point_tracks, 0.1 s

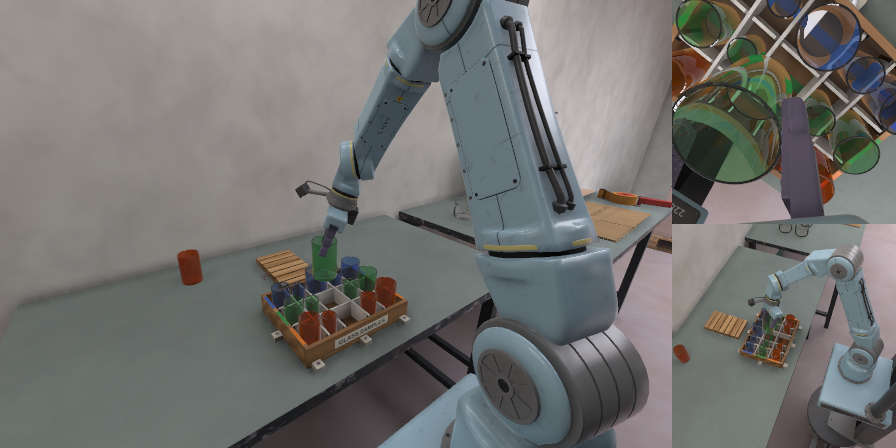R -23 35 695, -36 87 34, 5 -35 94, 57. Base. Camera 476, 1 -94 -35
0: (344.2, 191.1, 0.654)
1: (323.9, 244.9, 0.659)
2: (326.4, 231.7, 0.731)
base: (0.000, 0.000, 0.000)

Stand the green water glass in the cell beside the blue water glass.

0: (350.7, 193.1, 0.665)
1: (330.7, 245.1, 0.674)
2: (332.5, 233.5, 0.738)
